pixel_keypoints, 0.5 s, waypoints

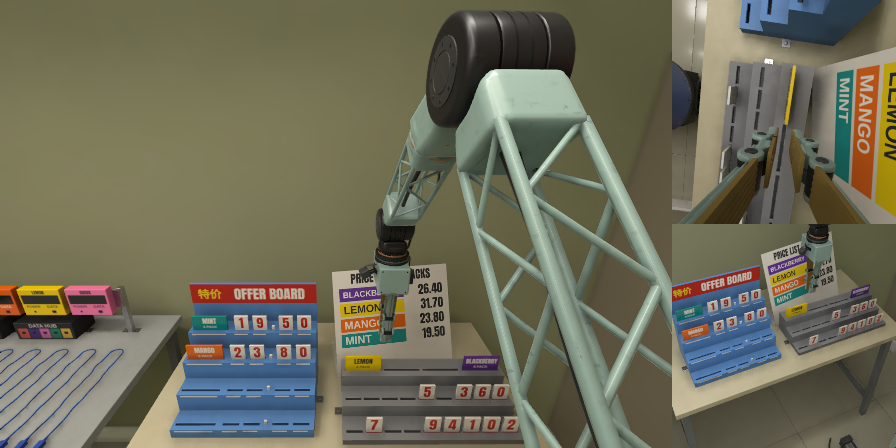R 146 318 908, -1 94 34, -1 -34 94, 18. Base. Camera 857, 0 -94 -34

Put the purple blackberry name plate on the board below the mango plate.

R619619514617678509611662518 B500500500
